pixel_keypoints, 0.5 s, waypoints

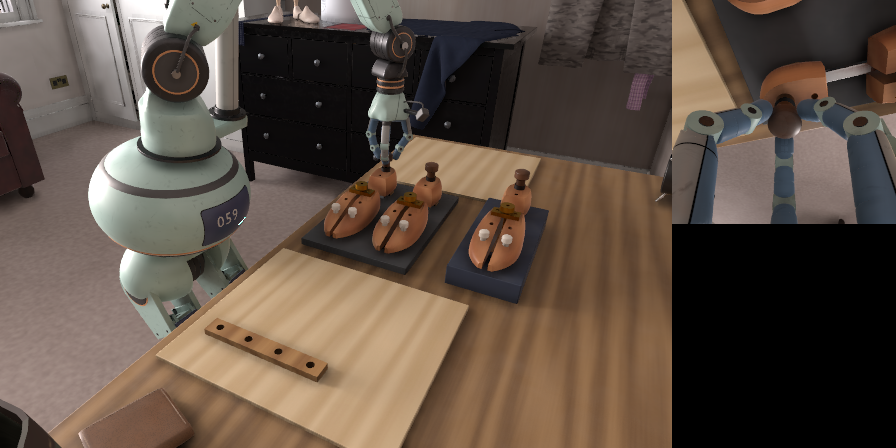R 120 -163 1151, 1 87 50, -96 15 -25, 26, tips 0 -20 147, 18 11 147, -19 11 147. Base. Camera 538, 0 -87 -49

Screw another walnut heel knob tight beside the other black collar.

R552320500556395497544396503t500506497i492495496m508495496 B500500500
